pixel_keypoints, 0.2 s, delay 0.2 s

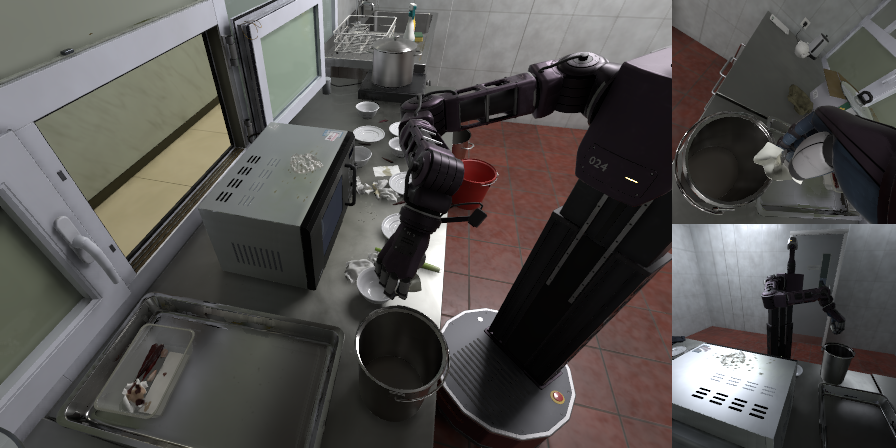R 115 112 587, 2 72 69, -57 58 -58, 0, tips 10 48 97, 18 47 105, 2 51 106, -10 42 103, -24 43 92. Camera 1598, -2 -72 -69

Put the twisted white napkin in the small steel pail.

R580609556573659547568672547t507513491i499482491m502488494r500500500l500500500
